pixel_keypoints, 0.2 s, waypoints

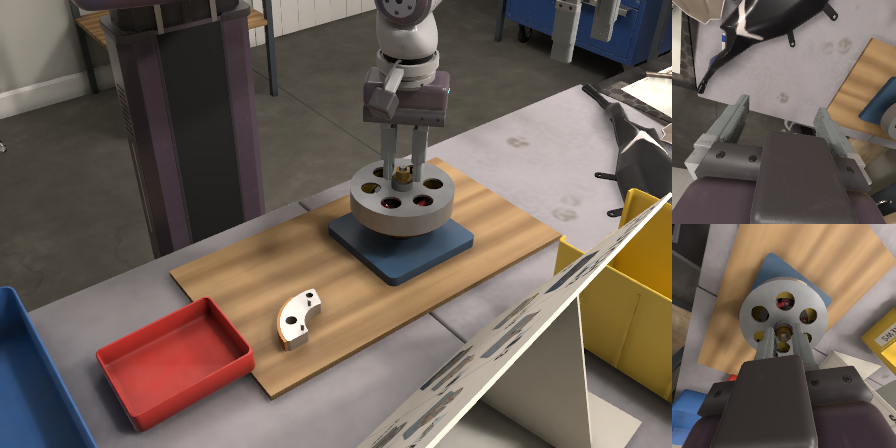R 84 -71 880, 2 80 60, 98 9 -16, 25. L 353 -261 1006, 3 80 60, -73 43 -53, 94. Base. Camera 596, -2 -80 -60

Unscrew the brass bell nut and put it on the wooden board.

R568283501551406509581422492 L760118500 B500500500
